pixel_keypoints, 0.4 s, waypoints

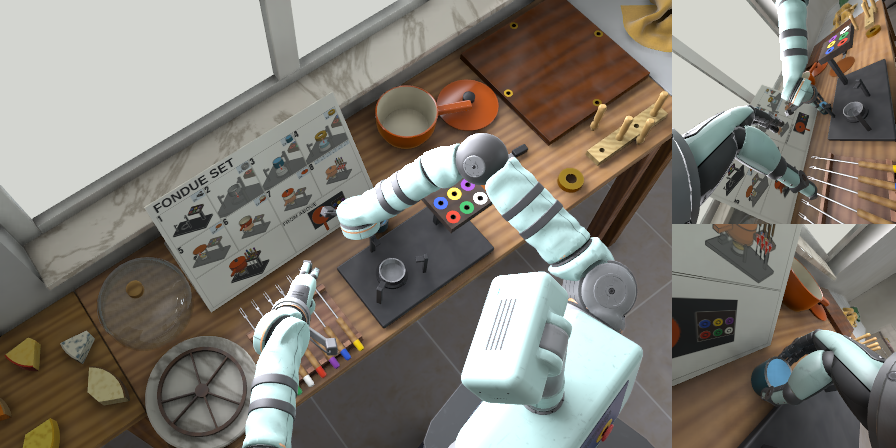R 92 -16 1702, 4 44 90, 53 -77 35, 42, tips 13 11 105, 18 65 105, 3 65 105. L -48 133 1403, 7 25 97, -13 96 -24, 81, tips 13 10 103, 18 -89 104, 3 -90 105. Base. Camera 1558, -5 -44 -90

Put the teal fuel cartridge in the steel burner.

R540443490535494492545470489t500513499i499491499m500495499 L466590500 B500500500
